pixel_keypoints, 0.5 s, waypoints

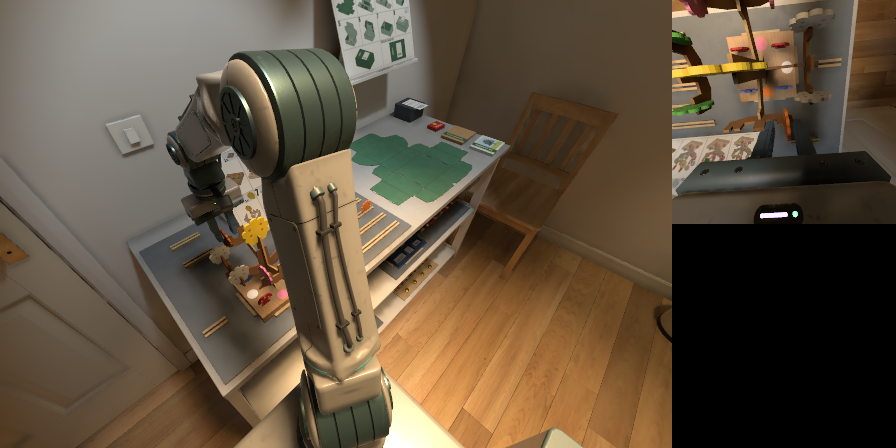R -260 20 682, 0 72 69, -71 48 -50, 26. Base. Camera 684, 0 -71 -70

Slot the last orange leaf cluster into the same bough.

R370422449395482457377496455
